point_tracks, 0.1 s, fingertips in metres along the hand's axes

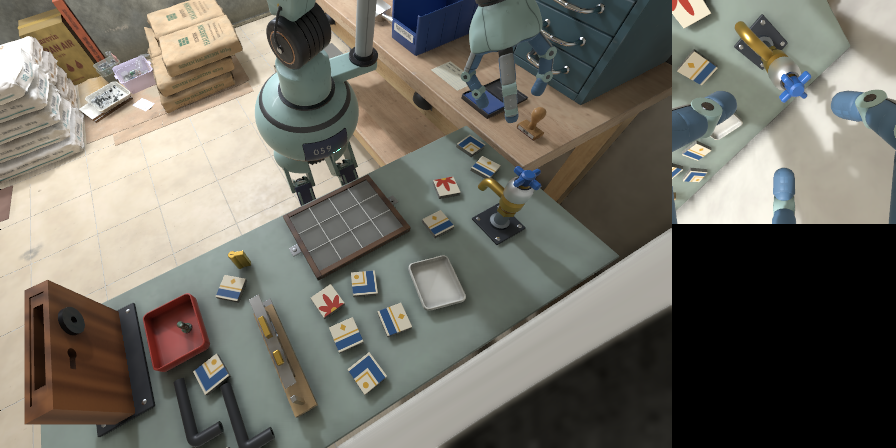R 280 -200 524, 39 72 57, 60 27 -75, 74, tips 0 -45 146, 39 23 146, -39 23 146. Base. Camera 642, -9 -52 -85
0: (501.4, 18.8, 0.456)
1: (481.3, 99.7, 0.560)
2: (540.3, 98.7, 0.489)
3 thumb: (0.000, -0.045, 0.146)
4 index: (0.039, 0.023, 0.146)
5 middle: (-0.039, 0.023, 0.146)
base: (0.000, 0.000, 0.000)

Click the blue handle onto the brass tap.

0: (458.1, 12.6, 0.491)
1: (455.4, 92.0, 0.586)
2: (507.2, 81.9, 0.508)
4 index: (0.040, 0.023, 0.146)
5 middle: (-0.040, 0.023, 0.146)
